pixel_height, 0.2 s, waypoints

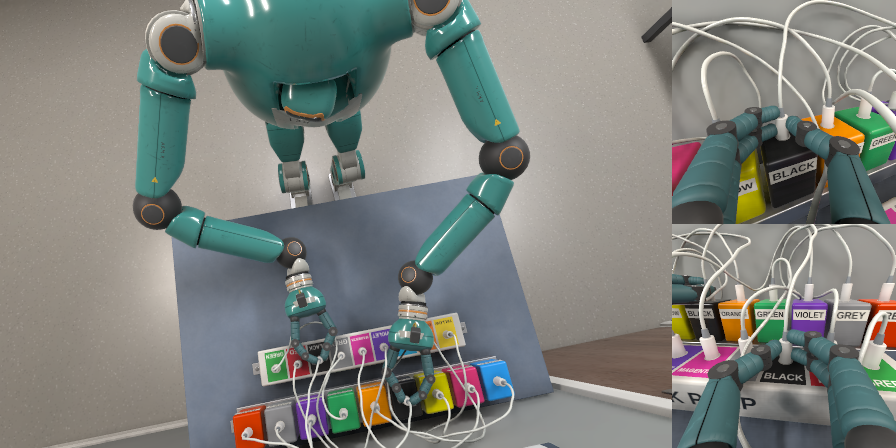R -39 923 -44, 29 -1 -96, -96 -4 -28, 6, tips 0 -10 144, 12 11 146, -12 14 146. L 137 865 -117, -12 0 -99, -99 12 12, 6, tips 0 10 144, 12 -12 146, -12 -14 147. Base. Camera 992, 0 97 26, 100 0 0

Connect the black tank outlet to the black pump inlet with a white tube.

R318354068501499500501t500494500i500505499m500502499 L406395126500500500501t500506500i500496500m500498499 B500500500
